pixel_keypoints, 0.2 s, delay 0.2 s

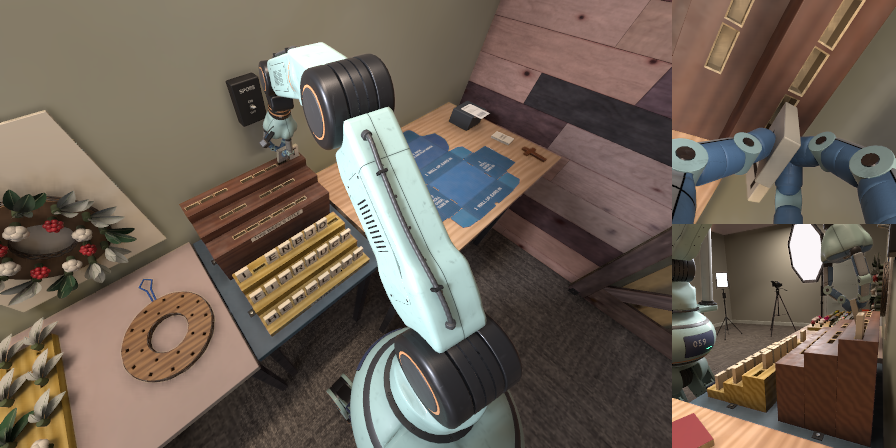R -174 -237 832, -16 42 89, -61 -75 25, 5, tips 0 -14 145, 5 7 143, -5 7 143. Base. Camera 790, 0 -59 -80

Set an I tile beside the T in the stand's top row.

R444346503448395501441382506t500525484i475482477m525482477 B500500500
